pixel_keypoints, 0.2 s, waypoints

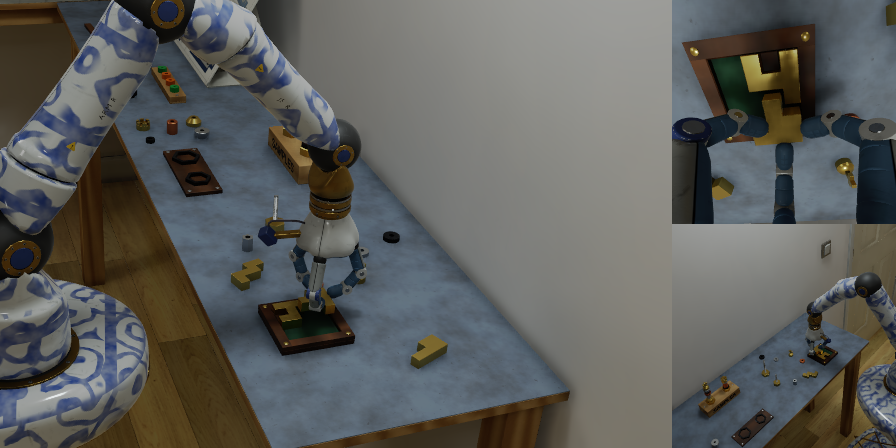R -19 110 1526, -7 87 49, 26 -46 85, 26, tips 0 -25 133, 22 14 132, -11 7 132. Base. Camera 881, 8 -87 -49

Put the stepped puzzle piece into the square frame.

R491509501483621505489605497t500510494i488491492m509494493 B500500500
